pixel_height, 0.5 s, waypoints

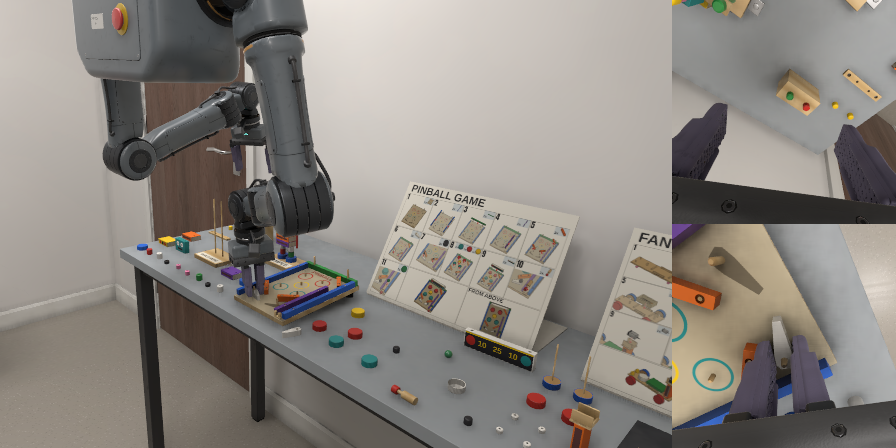R -175 504 1154, 5 100 6, -90 7 -42, 17. L -225 285 1528, 11 97 20, -94 3 33, 94. Base. Camera 536, 1 28 96, 100 -3 0

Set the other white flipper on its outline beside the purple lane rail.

R256280059498481500500
